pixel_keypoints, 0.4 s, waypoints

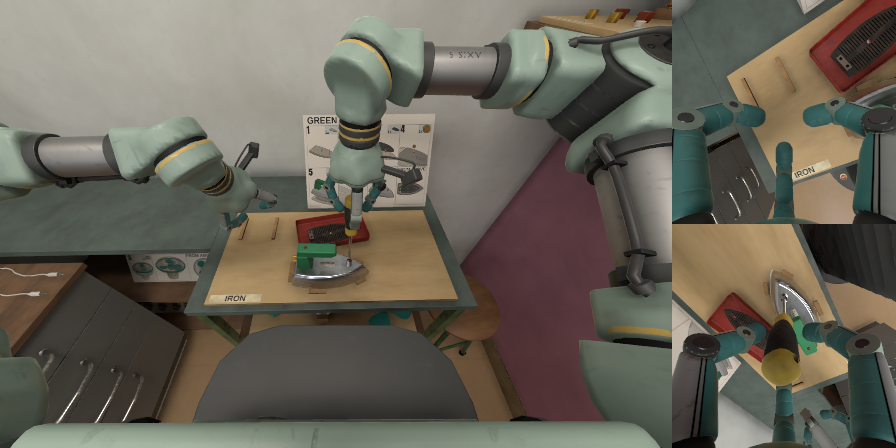R 35 -25 442, 1 67 74, -87 37 -32, 43, tips 0 -29 147, 26 15 146, -25 15 146. L -198 -41 526, 2 22 97, 100 -3 -1, 40, tips 0 28 132, 24 -14 133, -24 -14 133. Base. Camera 561, 0 -67 -75

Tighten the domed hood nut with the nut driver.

R520400501516466520516496480t500500500i500500500m500500500 L390444500427472500405473500t500500501i500500500m500500500 B500500500
